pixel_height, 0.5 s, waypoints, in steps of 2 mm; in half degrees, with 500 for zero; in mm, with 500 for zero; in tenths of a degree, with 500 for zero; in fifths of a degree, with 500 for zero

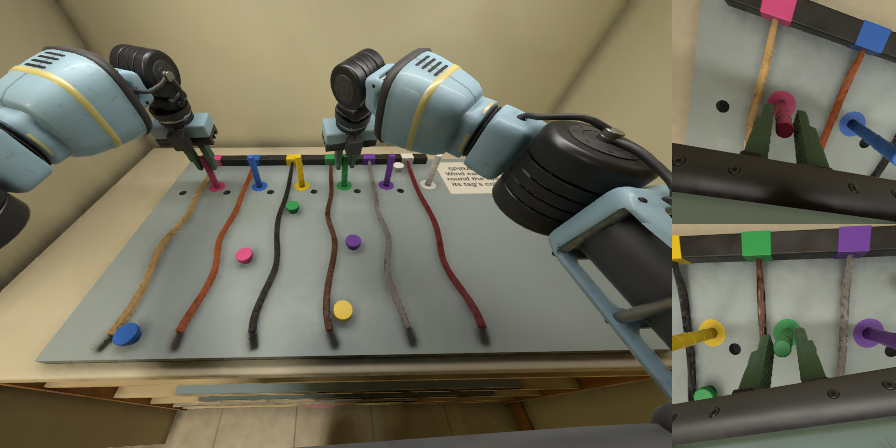R 22 306 492, -7 95 31, 97 0 22, 24. L -322 306 489, -2 98 20, 100 0 8, 23. Base. Head -3 47. Camera 1195, 0 73 68, 100 0 0

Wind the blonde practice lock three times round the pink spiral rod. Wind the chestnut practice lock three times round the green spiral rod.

R344155455499501499509 L202155455499501501511 B500500500 E500499
